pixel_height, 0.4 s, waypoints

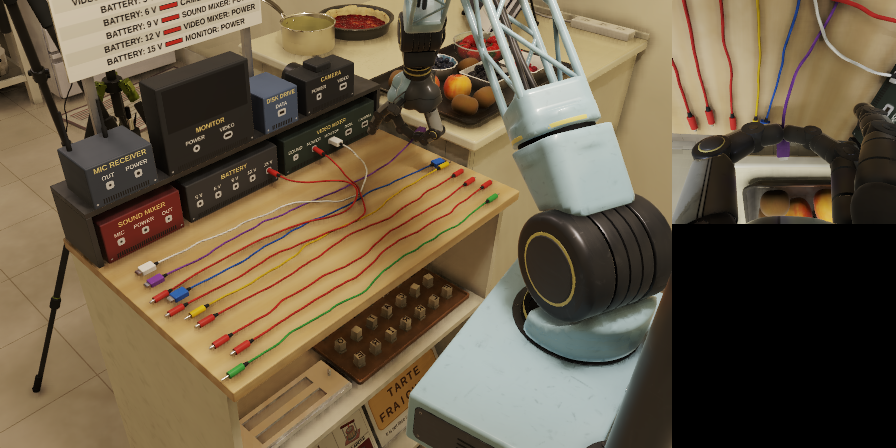R 177 742 1369, 4 98 18, -77 -9 64, 0, tips 0 -12 158, 30 99 174, 0 8 161, -30 99 174. Camera 832, 0 59 81, 100 0 0

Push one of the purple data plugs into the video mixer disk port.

R409136091498465501500t500516490i500496502m500476483r500497501
